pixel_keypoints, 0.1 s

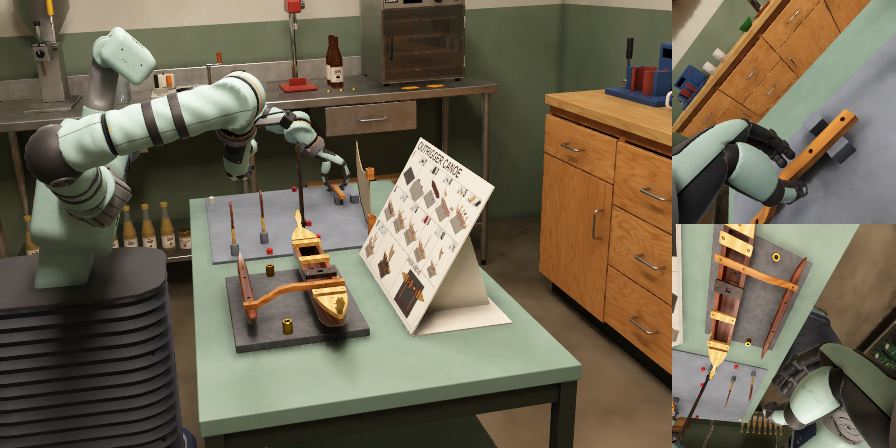R -153 -117 1322, 13 -13 98, -36 92 17, 20, tips 13 23 105, 20 55 105, 5 56 105. L -2 -107 2122, 5 95 32, -97 11 -20, 26, tips 13 -20 105, 20 -59 106, 5 -59 105. Base. Camera 626, -5 -95 -32

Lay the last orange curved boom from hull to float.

R396405500418383500409418500t500500500m500500500 L496381500492444500505442500t500493500i500506500m500506500 B500500500
